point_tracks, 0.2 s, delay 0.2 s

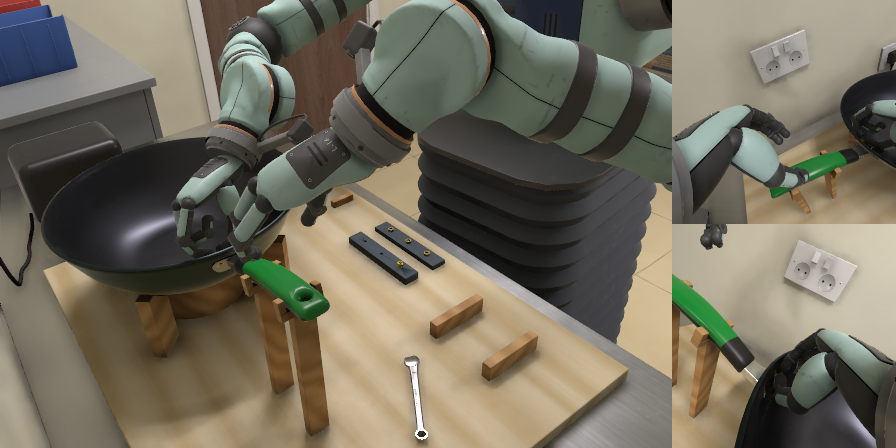R -133 39 658, 15 98 11, -76 18 -62, 0, tips 14 30 90, 15 47 92, 6 37 56. L -48 4 512, -20 55 81, 81 -37 45, 46, tips 12 -10 105, 18 -69 105, 3 -69 105. Base. Camera 1397, -7 -83 -56
0: (195.0, 149.6, 0.645)
1: (221.8, 256.2, 0.664)
2: (205.7, 260.2, 0.652)
3: (0.014, 0.030, 0.090)
4: (0.015, 0.047, 0.092)
5: (0.006, 0.037, 0.056)
10: (300.0, 133.9, 0.414)
11: (310.9, 213.7, 0.526)
12: (245.0, 242.5, 0.497)
13: (0.012, -0.010, 0.105)
14: (0.018, -0.069, 0.105)
15: (0.003, -0.069, 0.105)
base: (0.000, 0.000, 0.000)

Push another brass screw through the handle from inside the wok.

0: (194.9, 149.7, 0.645)
1: (221.7, 256.3, 0.664)
2: (205.5, 260.4, 0.652)
3: (0.014, 0.029, 0.090)
10: (299.9, 134.0, 0.414)
11: (310.9, 213.7, 0.526)
12: (244.8, 242.7, 0.497)
13: (0.013, -0.009, 0.105)
15: (0.004, -0.068, 0.105)
